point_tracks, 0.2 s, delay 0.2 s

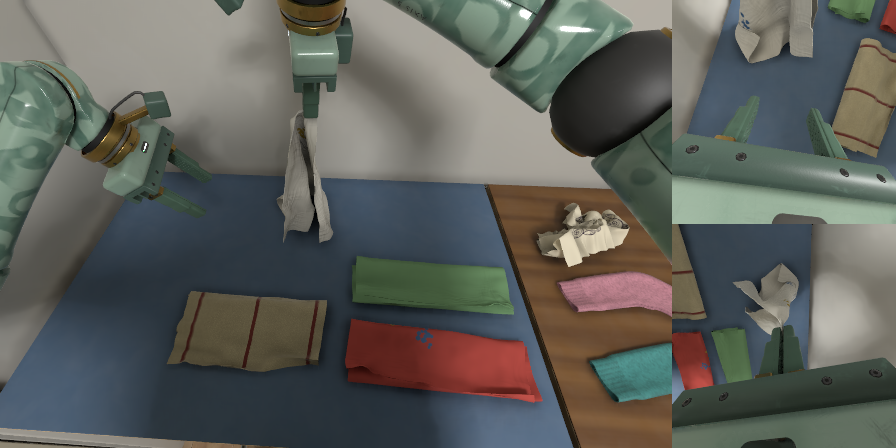R -36 -165 431, -8 42 90, -12 -90 41, 2. L -222 -51 498, 49 41 77, 7 86 -51, 60. Base. Head 0 52. Camera 1292, 0 -62 -79
0: (310.0, 17.4, 0.323)
1: (310.1, 111.3, 0.426)
2: (308.8, 99.4, 0.436)
10: (122.7, 147.4, 0.406)
11: (194.4, 212.5, 0.478)
12: (202.1, 172.6, 0.518)
base: (0.000, 0.000, 0.000)
head: (0.002, 0.907)

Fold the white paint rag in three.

0: (327.4, -46.5, 0.275)
1: (323.7, 75.4, 0.380)
2: (323.0, 61.6, 0.390)
10: (127.2, 152.5, 0.409)
11: (206.9, 211.3, 0.469)
12: (212.3, 172.3, 0.512)
head: (0.002, 0.908)
